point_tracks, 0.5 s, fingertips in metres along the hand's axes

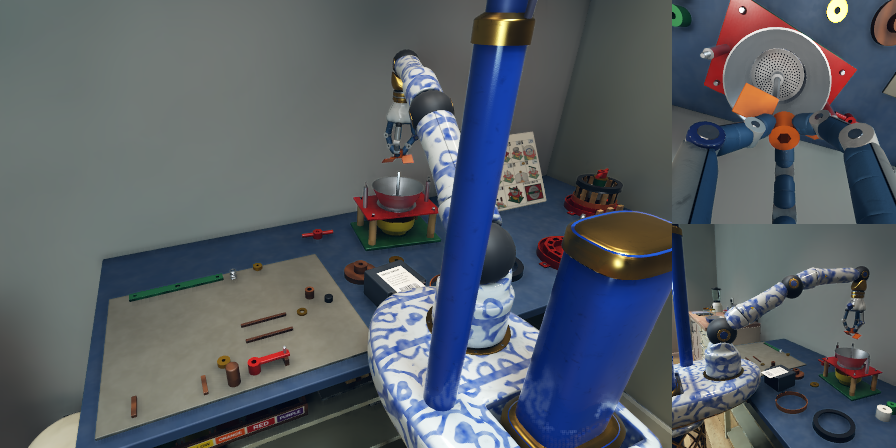R 193 -225 1262, -1 89 46, -98 9 -19, 16, tips 0 -16 145, 14 8 145, -14 9 146. Base. Camera 686, 0 -88 -47
0: (400.9, 110.2, 1.207)
1: (403.3, 149.4, 1.266)
2: (392.1, 150.1, 1.259)
3 thumb: (0.000, -0.016, 0.145)
4 index: (0.014, 0.008, 0.145)
5 middle: (-0.014, 0.009, 0.146)
base: (0.000, 0.000, 0.000)

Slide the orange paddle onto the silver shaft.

0: (402.8, 110.0, 1.213)
1: (406.6, 148.8, 1.274)
2: (392.4, 149.8, 1.264)
3 thumb: (0.000, 0.014, 0.125)
4 index: (-0.022, -0.013, 0.112)
5 middle: (0.022, -0.012, 0.112)
